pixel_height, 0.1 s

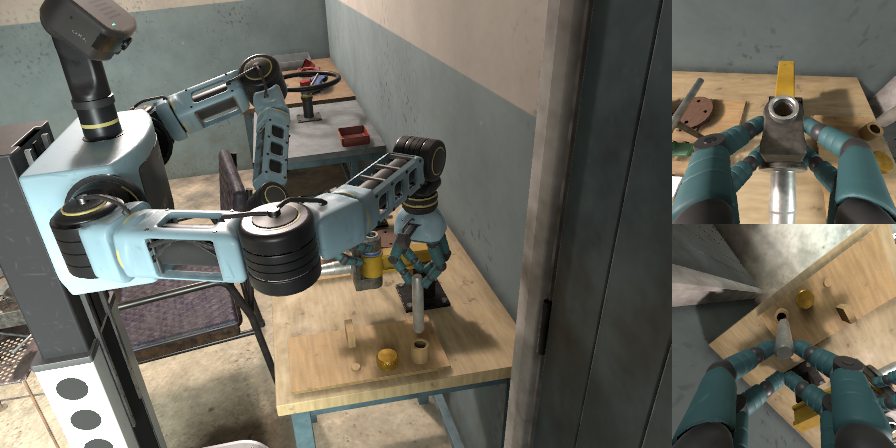R 107 529 774, 1 100 0, -89 0 46, 14, tips 19 -15 131, 19 16 131, -19 6 128, -19 -6 128. L 2 564 935, 78 61 14, 17 0 -98, 31, tips 18 23 130, 19 -24 131, -19 -25 131, -19 24 131. Base. Camera 715, -4 47 88, 100 9 0

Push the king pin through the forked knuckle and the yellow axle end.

R413243237500500500486t500511496i500482492m500493497r500507497 L358246155500500500485t500476491i500538480m500540479r500462480 B500500500
